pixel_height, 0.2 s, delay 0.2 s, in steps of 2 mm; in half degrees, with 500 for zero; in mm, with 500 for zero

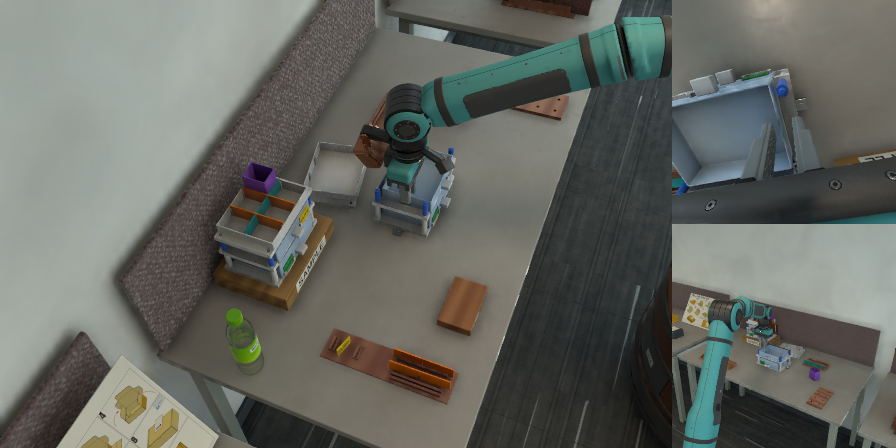R 63 1111 948, 1 100 1, -41 1 -91, 20. Camera 1860, -6 78 62, 100 8 0

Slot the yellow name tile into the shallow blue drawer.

R390217389501509502528
